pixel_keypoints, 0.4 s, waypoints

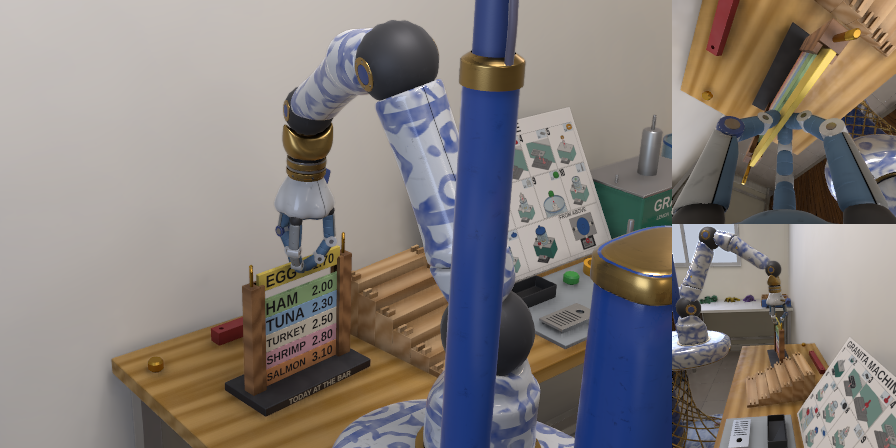R -54 61 1564, -6 91 41, 69 34 -65, 3, tips 0 -13 146, 6 5 143, -6 5 144. Base. Camera 865, 1 -92 -38

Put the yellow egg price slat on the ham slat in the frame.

R468468504461568504469575506t500511494i492494494m510493493 B500500500
